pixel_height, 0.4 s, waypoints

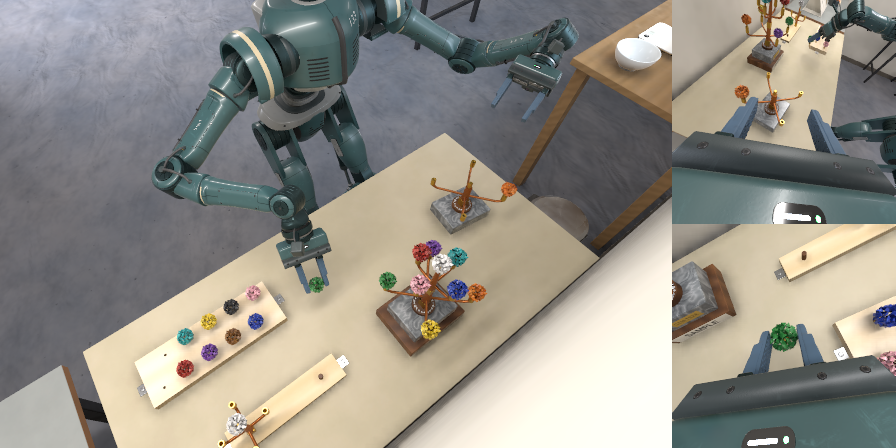R -68 844 365, 25 78 -57, -92 1 -39, 35. L 411 674 747, -56 49 -67, -77 -1 64, 70. Base. Camera 945, -2 85 53, 100 3 0

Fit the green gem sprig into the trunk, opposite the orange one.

R360242107496464498488 L510108270 B500500500
